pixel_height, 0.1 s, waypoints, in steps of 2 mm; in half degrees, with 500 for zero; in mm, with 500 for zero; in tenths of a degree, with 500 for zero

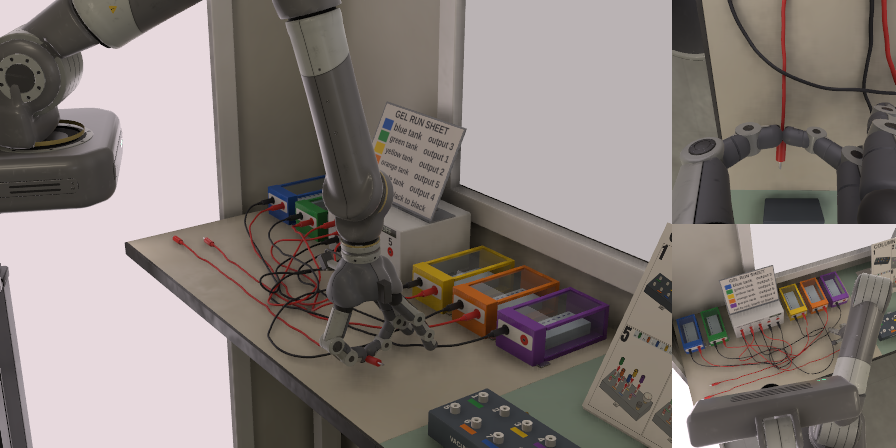R 37 772 1401, 4 100 3, 82 -5 57, 0, tips 0 -14 157, 30 109 169, 0 8 160, -30 106 170. Base. Camera 1590, -1 36 93, 100 1 0

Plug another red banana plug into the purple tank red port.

R366353412500496500500t500505497i500500500m500491495r500492504 B500500500
